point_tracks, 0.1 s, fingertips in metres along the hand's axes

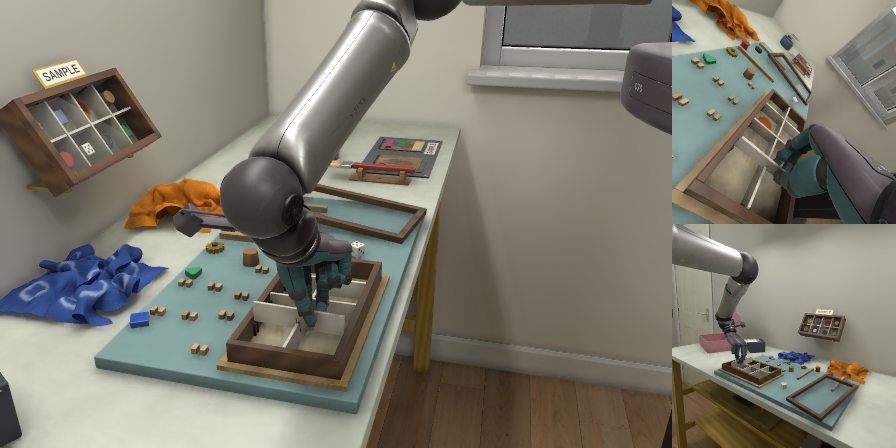R -30 109 779, 12 89 43, 26 -45 86, 0, tips 15 38 125, 24 53 126, 6 52 126, -10 43 56, -22 42 51. Base. Camera 1309, -1 -91 -41
0: (296.8, 224.3, 0.727)
1: (308.8, 315.0, 0.770)
2: (313.5, 305.8, 0.787)
3 thumb: (0.015, 0.038, 0.125)
4 index: (0.024, 0.053, 0.126)
5 middle: (0.006, 0.052, 0.126)
6 ring: (-0.010, 0.043, 0.056)
7 little: (-0.022, 0.042, 0.051)
base: (0.000, 0.000, 0.000)

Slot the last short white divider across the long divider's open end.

0: (294.9, 225.2, 0.733)
1: (308.5, 315.3, 0.776)
2: (313.2, 306.2, 0.793)
3 thumb: (0.017, 0.050, 0.121)
4 index: (0.022, 0.048, 0.123)
5 middle: (0.006, 0.046, 0.123)
6 ring: (-0.011, 0.042, 0.056)
7 little: (-0.021, 0.041, 0.052)
